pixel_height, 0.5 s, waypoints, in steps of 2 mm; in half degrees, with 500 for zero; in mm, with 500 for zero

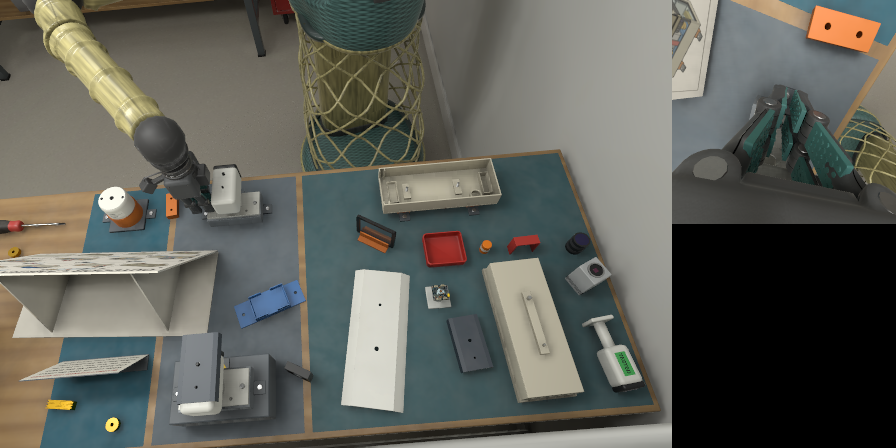R -351 838 492, 0 100 0, -10 0 99, 7. Camera 1741, -5 89 46, 100 5 0

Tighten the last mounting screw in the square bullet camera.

R202202450501534500493
